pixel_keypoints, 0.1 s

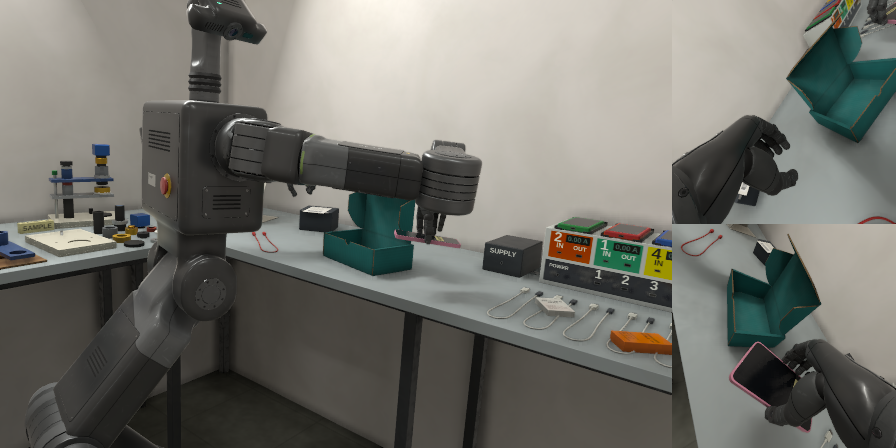R 217 25 1281, -5 98 19, 2 -19 98, 69, tips 15 5 125, 21 89 126, 4 89 126, -12 84 121, -27 82 111. L -104 -101 1620, 12 97 24, -96 17 -21, 32, tips 15 -23 125, 21 -70 126, 3 -70 125, -13 -70 122, -27 -72 109. Base. Camera 395, 5 -98 -19

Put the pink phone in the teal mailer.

R580440515575517522577508508t501522499i500486500m500493499r500499500l499504498 L460392500456451499474447501t500500500i500500500r500501500l500500500 B500500500
